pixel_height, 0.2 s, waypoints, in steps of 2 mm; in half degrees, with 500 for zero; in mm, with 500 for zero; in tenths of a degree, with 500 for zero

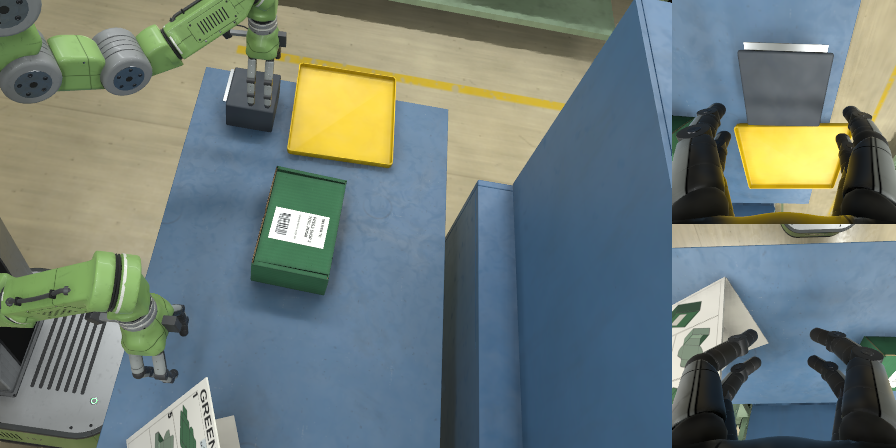R -138 1075 372, 20 98 -2, 11 0 99, 58, tips 18 -37 147, 18 37 146, -18 37 147, -18 -37 147. L -11 1121 1038, 7 100 0, 11 0 99, 126, tips 19 74 147, 18 -74 147, -18 -74 147, -18 74 147. Base. Camera 2064, 12 85 51, 99 -13 0

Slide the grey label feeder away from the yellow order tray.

R164349495500500500501t500499499i500500500m500500499r500499501 L262075473500501500500t500499500i500500500m500500500r500500500 B479497499
